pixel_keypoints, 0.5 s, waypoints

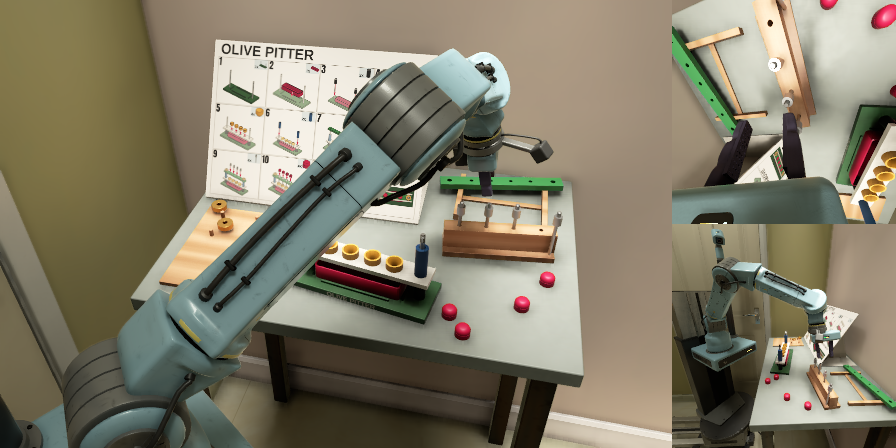R 248 -61 1041, 25 70 66, -24 71 -66, 38. Base. Camera 736, -3 -79 -62

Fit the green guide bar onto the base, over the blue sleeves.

R635364651648409643650446649 B500500500
